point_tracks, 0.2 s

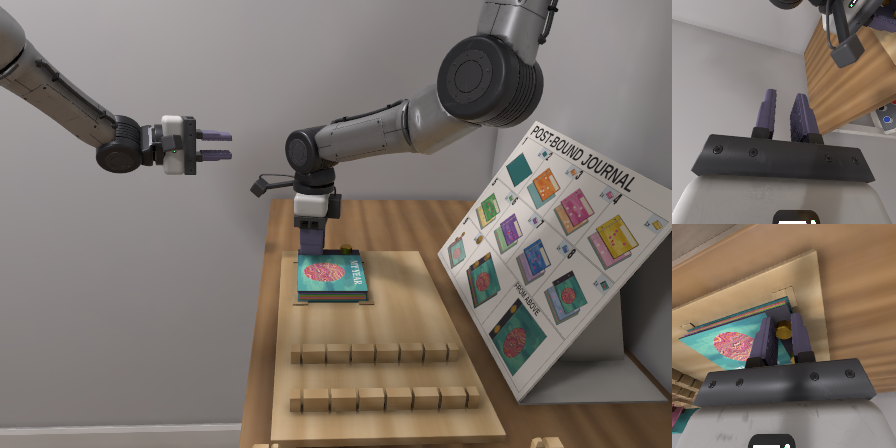R -41 36 978, -3 93 38, 10 -37 92, 20. L -199 -139 979, 94 -4 34, -6 96 28, 21. Base. Camera 452, 3 -93 -38
0: (312.9, 178.7, 0.932)
1: (310.1, 248.0, 0.959)
2: (313.2, 238.9, 0.996)
10: (151.6, 143.8, 0.939)
11: (222.6, 156.1, 0.985)
12: (222.8, 133.0, 0.973)
base: (0.000, 0.000, 0.000)

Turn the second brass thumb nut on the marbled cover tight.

0: (312.9, 178.5, 0.932)
1: (305.9, 249.2, 0.953)
2: (317.2, 237.5, 1.002)
10: (151.8, 144.0, 0.939)
11: (222.8, 156.2, 0.985)
12: (222.9, 133.1, 0.973)
